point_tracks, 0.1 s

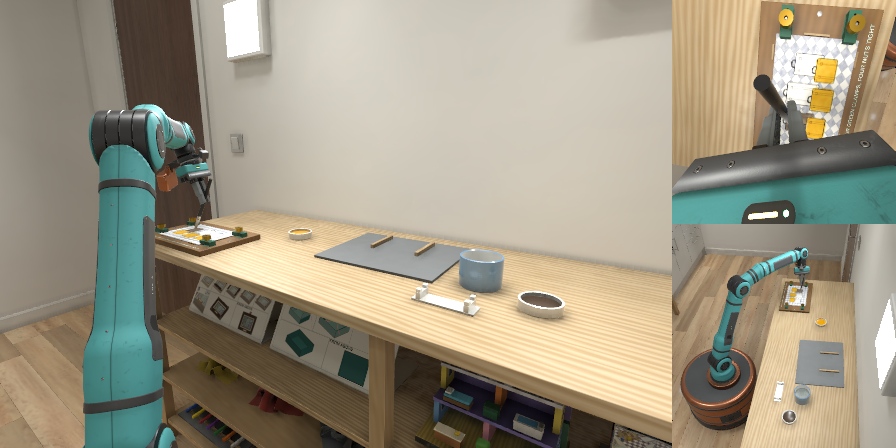R -449 -84 1300, 34 93 10, -33 22 -92, 11. Base. Camera 1180, -2 -97 -23
0: (190.0, 165.0, 1.288)
1: (206.3, 197.7, 1.315)
2: (200.3, 199.2, 1.286)
base: (0.000, 0.000, 0.000)

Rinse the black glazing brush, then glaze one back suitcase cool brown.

0: (191.4, 163.3, 1.291)
1: (206.8, 196.2, 1.313)
2: (202.9, 197.2, 1.294)
